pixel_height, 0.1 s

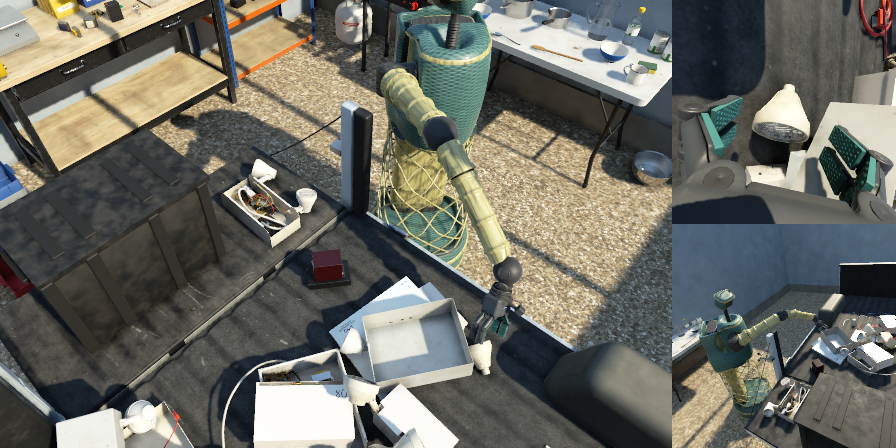R 461 1501 810, -20 83 -52, -78 -45 -43, 105. Camera 1597, -1 76 65, 100 1 0

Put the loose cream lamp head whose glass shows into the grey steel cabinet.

R485343074503499501500
